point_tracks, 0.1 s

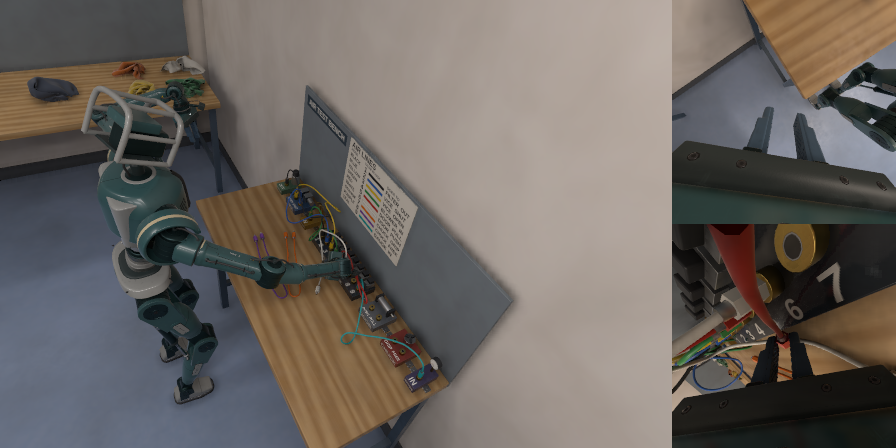R -38 167 1690, -30 4 95, -13 99 -8, 16. L -612 -375 1771, 15 76 64, -28 65 -71, 27. Base. Camera 1344, 13 -70 -70
0: (334.5, 265.1, 1.575)
1: (326.4, 259.2, 1.691)
2: (325.3, 267.8, 1.688)
10: (182.8, 110.4, 1.695)
11: (190.7, 139.0, 1.754)
12: (196.4, 133.6, 1.788)
base: (0.000, 0.000, 0.000)

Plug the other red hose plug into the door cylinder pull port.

0: (334.4, 265.2, 1.576)
1: (326.1, 261.2, 1.691)
2: (325.5, 266.1, 1.689)
10: (182.8, 110.4, 1.695)
11: (190.7, 139.0, 1.754)
12: (196.4, 133.6, 1.787)
